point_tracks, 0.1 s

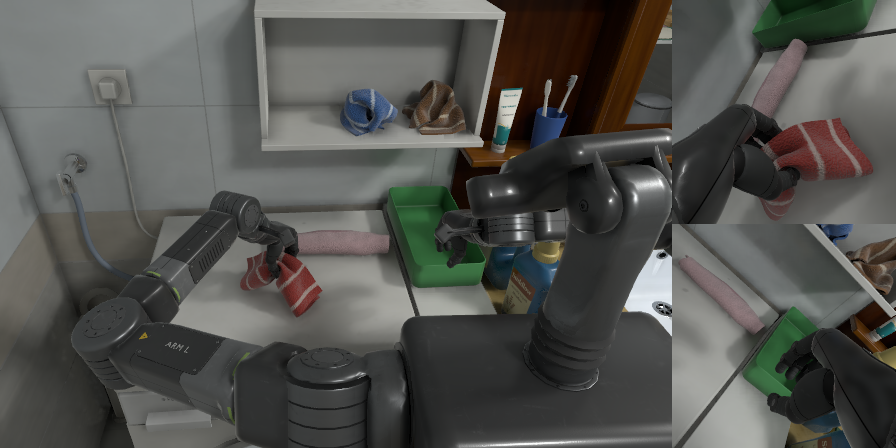R 222 60 1007, -8 69 72, -24 -72 66, 26, tips 15 27 125, 21 67 126, 4 67 125, -12 68 122, -28 70 109. L -116 94 1081, -3 82 58, -55 47 -69, 19, tips 15 -29 124, 21 -63 125, 4 -62 125, -12 -57 122, -28 -59 109. Base. Camera 786, 3 -82 -58
0: (462.2, 210.6, 0.920)
1: (450.9, 261.7, 0.992)
2: (442.1, 244.4, 1.022)
3: (0.015, 0.027, 0.125)
4: (0.021, 0.067, 0.126)
5: (0.004, 0.067, 0.125)
6: (-0.012, 0.068, 0.122)
7: (-0.028, 0.070, 0.109)
10: (279.0, 220.9, 1.012)
11: (275.3, 271.7, 1.067)
12: (286.6, 262.1, 1.094)
13: (0.015, -0.029, 0.124)
14: (0.021, -0.063, 0.125)
15: (0.004, -0.062, 0.125)
16: (-0.012, -0.057, 0.122)
17: (-0.028, -0.059, 0.109)
base: (0.000, 0.000, 0.000)

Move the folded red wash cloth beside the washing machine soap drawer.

0: (462.3, 210.6, 0.920)
1: (450.9, 261.7, 0.992)
2: (442.2, 244.4, 1.021)
3: (0.015, 0.026, 0.124)
4: (0.021, 0.068, 0.126)
5: (0.004, 0.068, 0.125)
7: (-0.027, 0.069, 0.109)
10: (268.7, 220.9, 1.004)
11: (264.8, 271.3, 1.062)
12: (277.8, 263.0, 1.085)
13: (0.015, -0.030, 0.125)
14: (0.021, -0.064, 0.125)
